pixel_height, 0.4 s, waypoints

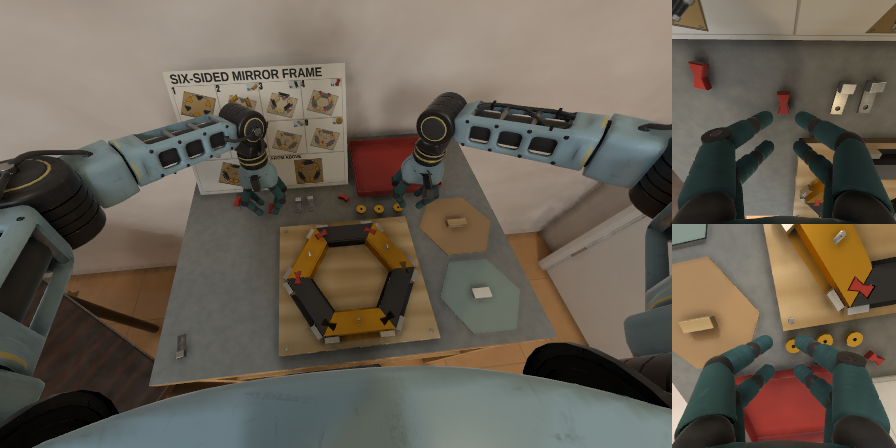R 183 505 390, 0 100 0, -100 0 6, 22, tips 19 -19 131, 19 19 131, -19 19 131, -19 -19 131. L -174 539 390, 2 99 -14, 100 0 9, 22, tips 19 19 131, 19 -19 131, -19 -19 131, -19 19 131. Base. Head -5 58. Camera 586, 0 85 53, 100 0 0

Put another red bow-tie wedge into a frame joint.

R378188079505449505501t500500500i500501500m500500500r500500500 L269209023501499500499t500500500i500500500m500500500r500500500 B500500500
